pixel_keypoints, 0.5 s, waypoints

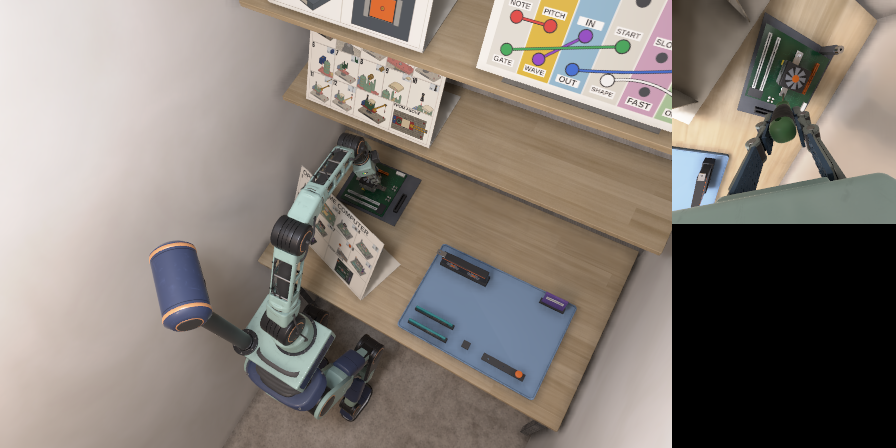R 134 -174 1843, 32 22 92, -15 -95 28, 31. Base. Camera 1800, -19 -41 -89

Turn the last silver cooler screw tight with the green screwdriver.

R529408503539432504537417502 B500500500
